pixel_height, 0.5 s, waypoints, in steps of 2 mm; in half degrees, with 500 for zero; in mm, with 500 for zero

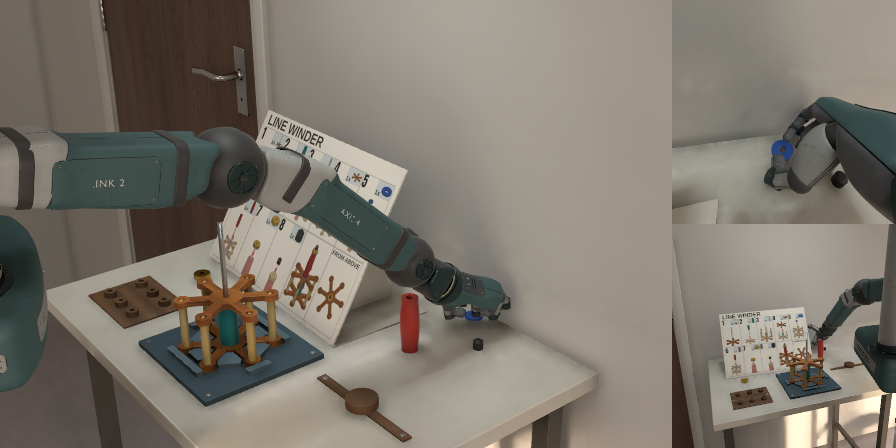R 203 767 1366, 1 85 53, 100 -2 1, 14, tips 18 26 107, 17 65 108, 6 45 65. Camera 1538, -1 40 92, 100 3 0

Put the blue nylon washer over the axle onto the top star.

R445281425500499500497t499501499i500496499m500499501
